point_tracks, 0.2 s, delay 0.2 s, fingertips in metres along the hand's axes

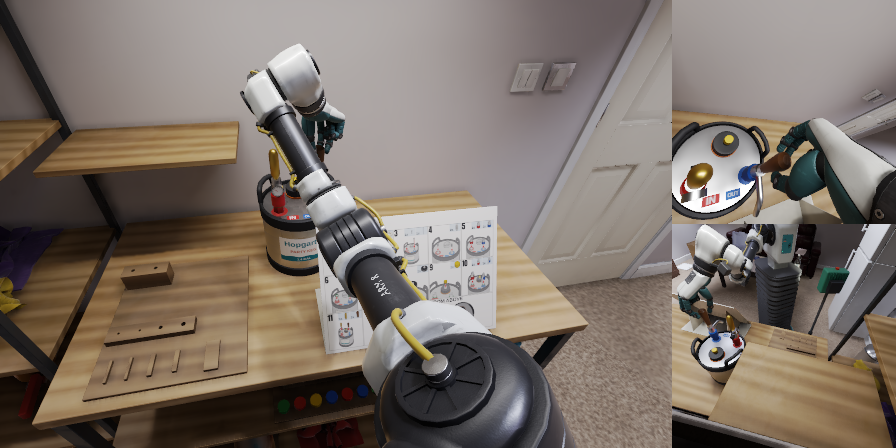R -40 -168 758, -1 78 63, 42 -57 71, 29, tips 15 26 124, 24 69 125, 6 70 125, -10 41 59, -22 41 53. Base. Head -56 38. Camera 699, 2 -78 -63
0: (316.3, 97.5, 0.683)
1: (312.9, 154.8, 0.741)
2: (322.5, 146.1, 0.775)
3 thumb: (0.015, 0.026, 0.124)
4 index: (0.024, 0.069, 0.125)
5 middle: (0.006, 0.070, 0.125)
6 ring: (-0.010, 0.041, 0.059)
7 little: (-0.022, 0.041, 0.053)
base: (0.000, 0.000, 0.000)
head: (-0.979, 0.663)

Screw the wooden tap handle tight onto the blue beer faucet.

0: (317.0, 97.3, 0.681)
1: (322.4, 155.0, 0.739)
2: (314.3, 145.7, 0.775)
3 thumb: (0.015, 0.024, 0.124)
6 ring: (-0.010, 0.040, 0.065)
7 little: (-0.021, 0.039, 0.059)
